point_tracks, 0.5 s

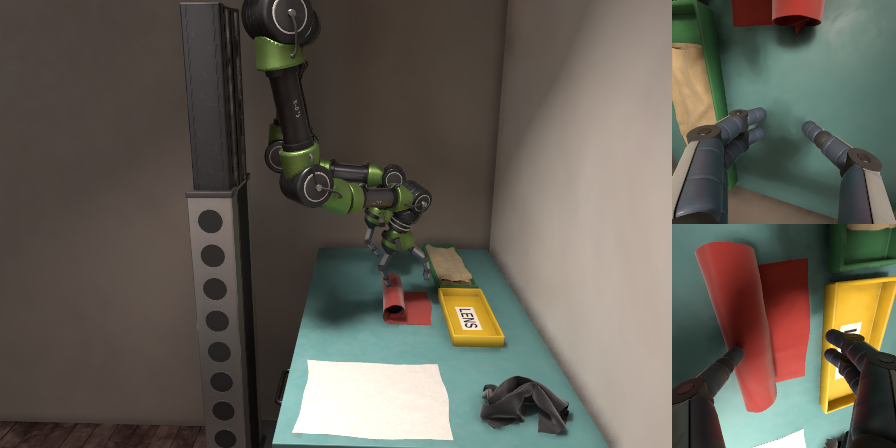R 200 152 1612, 26 93 26, 96 -23 -12, 90, tips 0 -54 145, 12 53 147, -12 53 147. L 162 83 1813, 24 93 26, -97 22 12, 39, tips 0 29 145, 12 -27 147, -12 -28 147. Base. Camera 1491, -1 -96 -28
0: (396.3, 237.5, 1.582)
1: (387.1, 281.2, 1.619)
2: (425.2, 272.6, 1.606)
3: (0.000, -0.054, 0.145)
4: (0.012, 0.053, 0.147)
5: (-0.012, 0.053, 0.147)
10: (377.5, 213.6, 1.781)
11: (377.0, 251.1, 1.817)
12: (395.1, 247.1, 1.810)
13: (0.000, 0.029, 0.145)
14: (0.012, -0.027, 0.147)
15: (-0.012, -0.028, 0.147)
base: (0.000, 0.000, 0.000)

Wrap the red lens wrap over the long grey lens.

0: (398.8, 237.4, 1.581)
1: (389.7, 281.2, 1.618)
2: (427.8, 272.4, 1.605)
3: (0.000, -0.053, 0.145)
10: (377.5, 213.6, 1.781)
11: (377.0, 251.1, 1.816)
12: (395.1, 247.1, 1.810)
13: (0.000, 0.028, 0.145)
14: (0.012, -0.028, 0.146)
15: (-0.012, -0.027, 0.147)
